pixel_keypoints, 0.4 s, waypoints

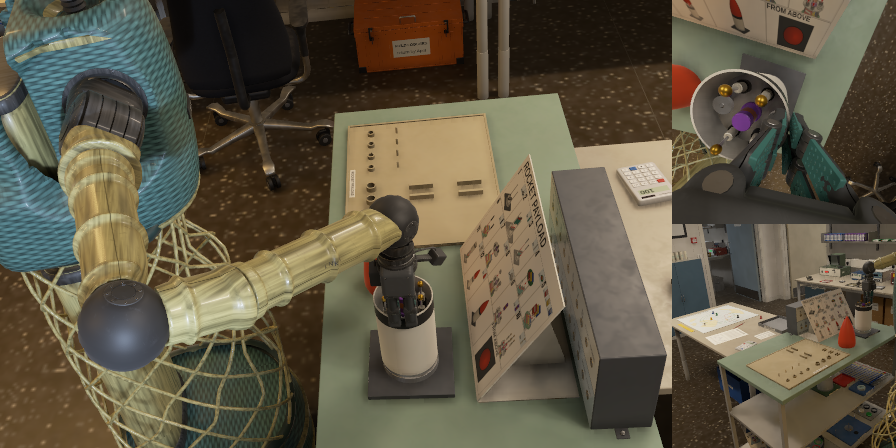R 121 165 1498, 13 73 67, -6 68 -73, 7. Base. Camera 1349, -13 -73 -67

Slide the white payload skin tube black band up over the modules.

R560571504565632502565645506 B500500500
